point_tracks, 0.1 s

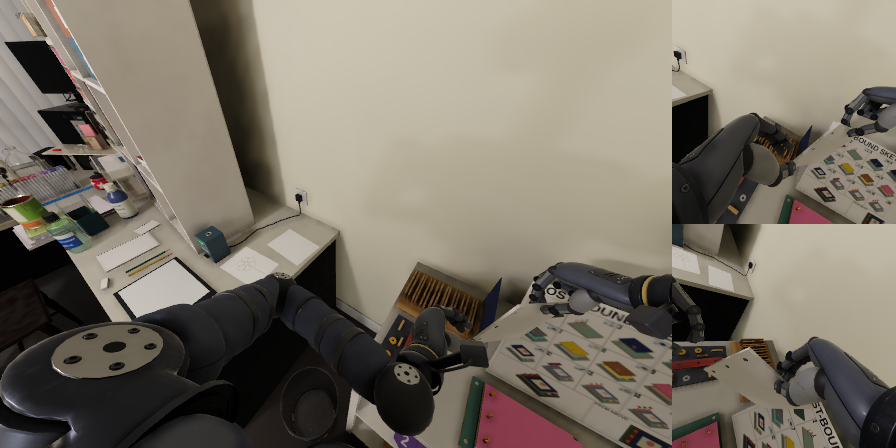R 402 156 434, -3 71 70, -20 -69 69, 0, tips 15 39 124, 24 54 125, 6 54 125, -10 42 56, -22 42 51. L 251 212 431, 85 36 38, 8 64 -77, 15, tips 15 -32 124, 24 -62 125, 6 -62 125, -10 -40 66, -21 -39 60. Base. Camera 739, 0 -77 -64
0: (595.1, 268.1, 0.350)
1: (546.9, 308.2, 0.428)
2: (538.2, 298.5, 0.441)
3: (0.015, 0.039, 0.124)
4: (0.024, 0.054, 0.125)
5: (0.006, 0.054, 0.125)
6: (-0.010, 0.042, 0.056)
7: (-0.022, 0.042, 0.051)
10: (421.5, 321.3, 0.386)
11: (470.4, 342.7, 0.418)
12: (460.8, 324.2, 0.445)
13: (0.015, -0.032, 0.124)
14: (0.024, -0.062, 0.125)
15: (0.006, -0.062, 0.125)
16: (-0.010, -0.040, 0.066)
17: (-0.021, -0.039, 0.060)
base: (0.000, 0.000, 0.000)

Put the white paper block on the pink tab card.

0: (605.0, 278.2, 0.336)
1: (551.7, 319.4, 0.411)
2: (543.3, 308.9, 0.425)
3: (0.017, 0.057, 0.117)
4: (0.022, 0.045, 0.122)
5: (0.006, 0.046, 0.121)
10: (421.6, 321.5, 0.386)
11: (470.4, 343.0, 0.418)
12: (460.6, 324.1, 0.446)
15: (0.006, -0.062, 0.126)
16: (-0.010, -0.040, 0.067)
17: (-0.021, -0.039, 0.059)
